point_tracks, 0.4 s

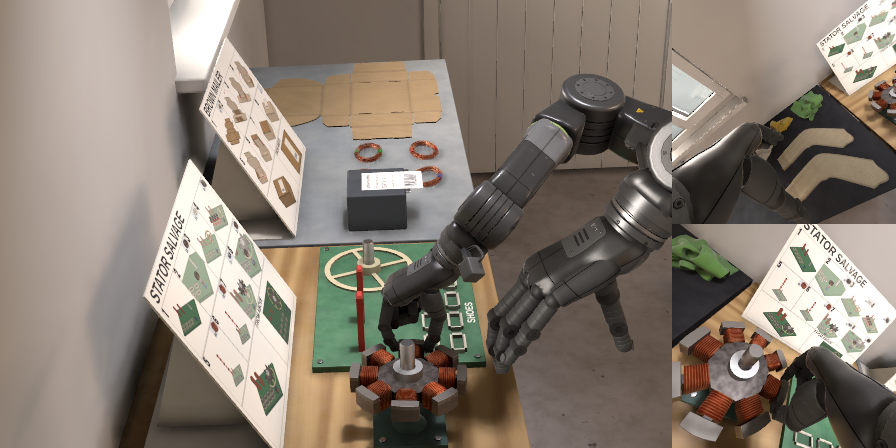R 106 167 1523, 5 89 45, -99 -2 15, 18, tips 15 24 124, 15 70 125, 6 45 63, -10 42 57, -22 41 52. L 214 114 1028, 6 89 45, 100 -6 -1, 96, tips 15 12 123, 21 -106 124, 4 -106 125, -13 -107 122, -28 -104 102. Base. Camera 939, -5 -89 -45
0: (408.6, 267.7, 1.468)
1: (423.9, 342.8, 1.520)
2: (396.9, 341.9, 1.525)
3: (0.015, 0.024, 0.124)
4: (0.015, 0.070, 0.125)
5: (0.006, 0.045, 0.063)
6: (-0.010, 0.042, 0.057)
7: (-0.022, 0.041, 0.052)
10: (565.4, 230.6, 0.974)
11: (622.2, 339.4, 1.027)
12: (499.4, 346.6, 1.029)
13: (0.015, 0.012, 0.123)
14: (0.021, -0.106, 0.124)
15: (0.004, -0.106, 0.125)
16: (-0.013, -0.107, 0.122)
17: (-0.028, -0.104, 0.102)
base: (0.000, 0.000, 0.000)

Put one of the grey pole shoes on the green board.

0: (426.4, 269.7, 1.461)
1: (435.1, 346.4, 1.511)
2: (419.9, 342.9, 1.521)
3: (0.016, 0.040, 0.120)
4: (0.017, 0.054, 0.122)
6: (-0.010, 0.042, 0.056)
7: (-0.022, 0.042, 0.051)
10: (566.0, 230.3, 0.974)
11: (622.9, 339.3, 1.027)
12: (500.1, 346.5, 1.029)
